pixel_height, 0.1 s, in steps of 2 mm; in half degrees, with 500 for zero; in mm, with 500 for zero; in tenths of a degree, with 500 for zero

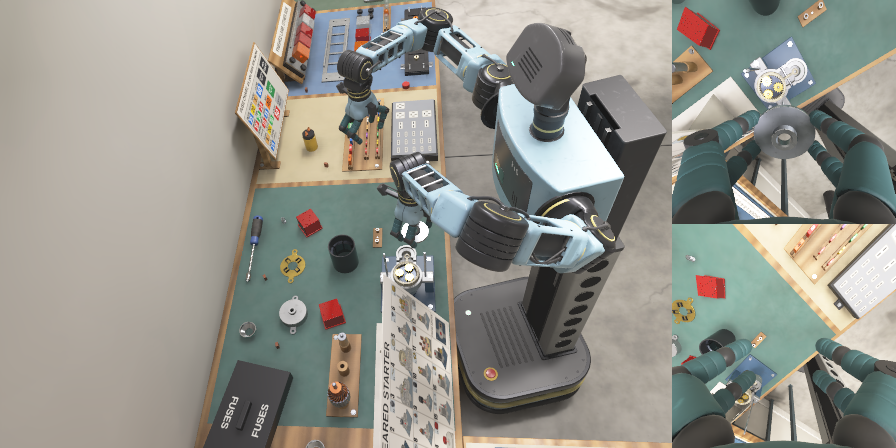R -82 1042 1072, 0 100 0, 76 0 64, 59, tips 19 -38 120, 19 38 121, -19 38 120, -19 -38 120. L 22 1072 747, 1 100 1, 60 -1 80, 48, tips 19 33 130, 19 -32 131, -19 -32 131, -19 34 131. Base. Camera 2124, -13 80 59, 99 16 0

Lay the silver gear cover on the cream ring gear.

R365131541500500500499t500500500i500500500m500500500r500501500 L414230526500500500485t500486497i500521495m500523494r500477494 B522501503
